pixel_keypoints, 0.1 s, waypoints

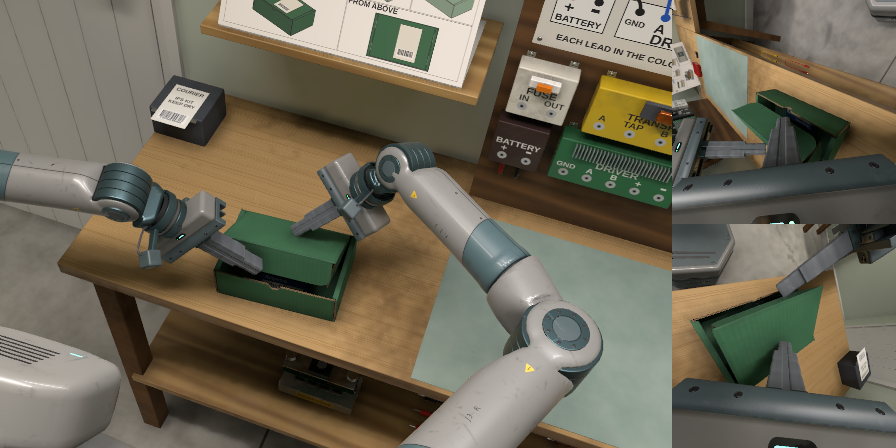R -61 6 1267, -63 35 69, -51 -86 -3, 0. L -137 67 1220, 66 44 61, -75 48 47, 0. Base. Camera 1869, 5 -63 -78

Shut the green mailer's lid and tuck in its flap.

R508476503466521503460506503 L361526511411577510421568508 B500500500
